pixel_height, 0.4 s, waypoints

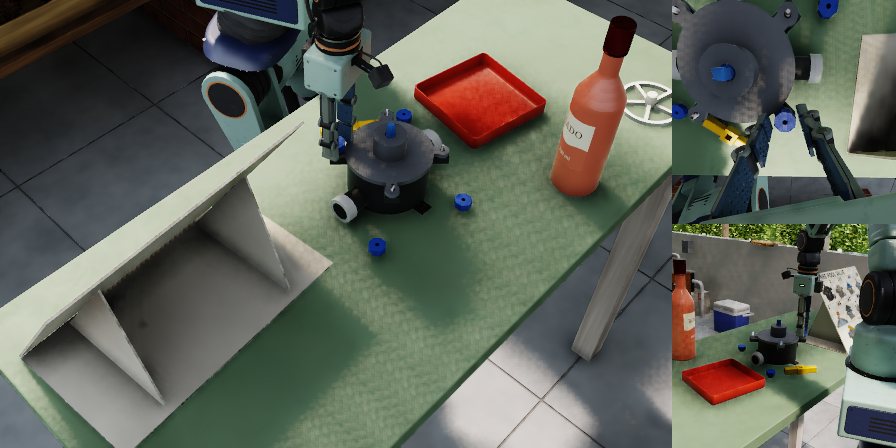R 0 887 918, 0 100 -1, -47 -1 -88, 36. Camera 992, 0 77 64, 100 0 0

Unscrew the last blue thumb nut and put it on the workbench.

R337137105500610499500
